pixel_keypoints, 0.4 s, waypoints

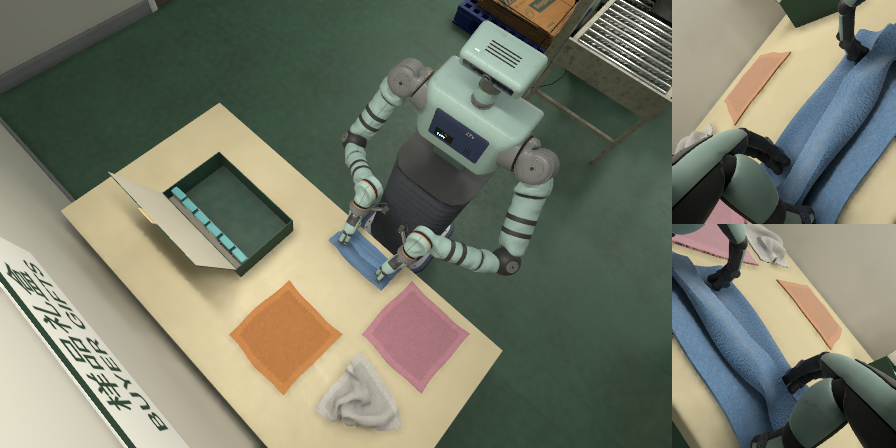R 50 38 1346, -6 38 92, -56 75 -35, 58, tips 12 6 105, 18 77 105, 3 76 105. L 171 161 1301, -2 37 93, 80 -55 24, 47, tips 13 -9 104, 18 -69 105, 3 -69 105. Base. Camera 1257, 7 -41 -91

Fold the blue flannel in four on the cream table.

R517493503521497506506529499t500488500i500515498m500516499 L554554501557559502540579500t500500500i500498500m500499500 B500500500
